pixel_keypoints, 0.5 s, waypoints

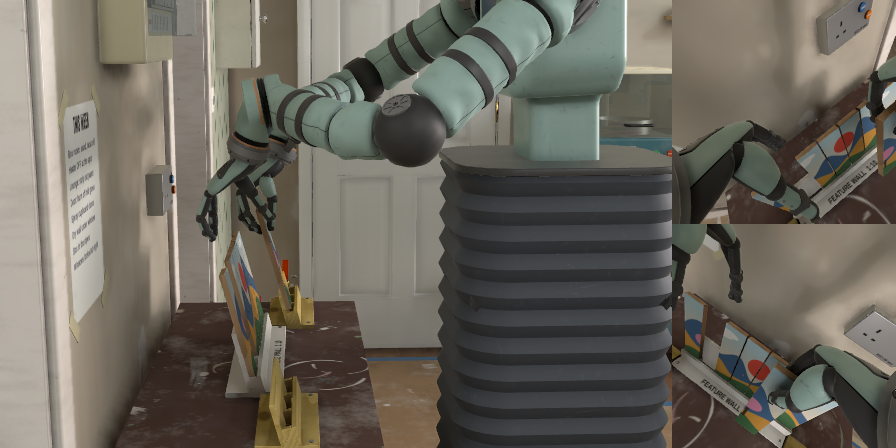R -121 3 1660, 26 96 -7, -97 26 1, 6, tips 13 31 105, 18 49 106, 3 49 106. L -149 -1 1517, 28 87 40, 96 -28 -5, 79, tips 13 7 104, 18 -83 106, 3 -85 106. Base. Camera 531, 0 -98 -19

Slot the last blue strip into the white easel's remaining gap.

R404417429429523428417528428t500506499i500497499m500498499 L386394418445492420382520421t500499500i501498499m500500499 B500500500
